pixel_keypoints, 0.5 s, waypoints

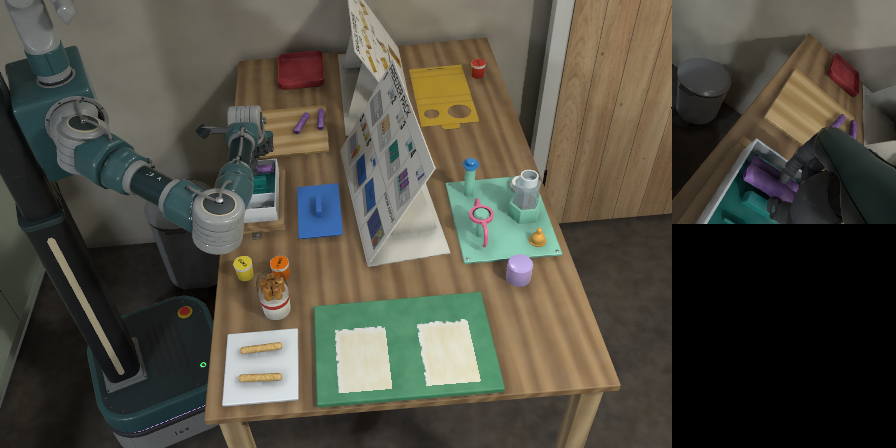R -203 -142 1749, 8 77 64, -4 -63 77, 6, tips 15 32 124, 16 60 125, 7 45 64, -10 42 57, -22 41 52. Base. Camera 1995, -8 -70 -71

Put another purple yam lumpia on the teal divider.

R412356502419423501420411504t500498500i500503500m500500500r500499501l500500500
